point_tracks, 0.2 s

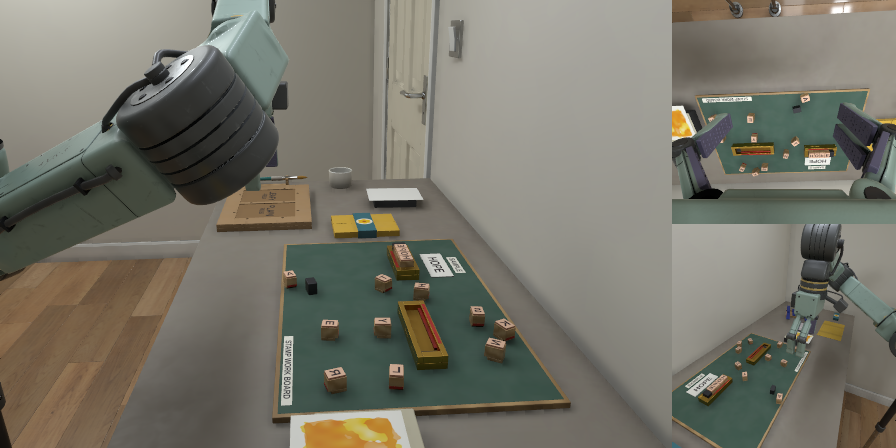R -113 -68 789, 1 94 35, -2 -35 94, 120. Base. Camera 1226, -1 -94 -35
0: (252.8, 92.9, 0.747)
1: (252.0, 190.2, 0.723)
2: (262.9, 164.8, 0.854)
base: (0.000, 0.000, 0.000)

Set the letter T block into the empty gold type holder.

0: (256.6, 93.1, 0.749)
1: (255.3, 186.1, 0.743)
2: (267.1, 168.0, 0.837)
